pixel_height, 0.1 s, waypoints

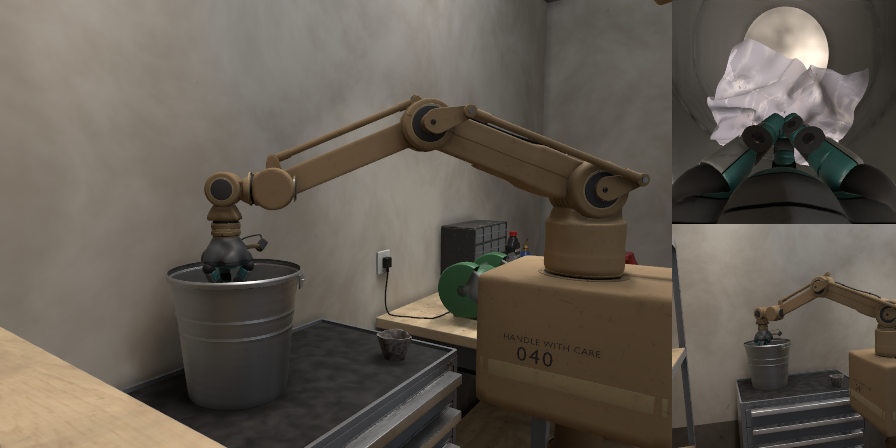R -227 234 976, 0 100 0, 37 0 -93, 0, tips 0 -9 119, 9 5 119, -10 6 120. Camera 445, 0 9 100, 100 0 0

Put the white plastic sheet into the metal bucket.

R227315164500500500523t500527474i472484465m529483464
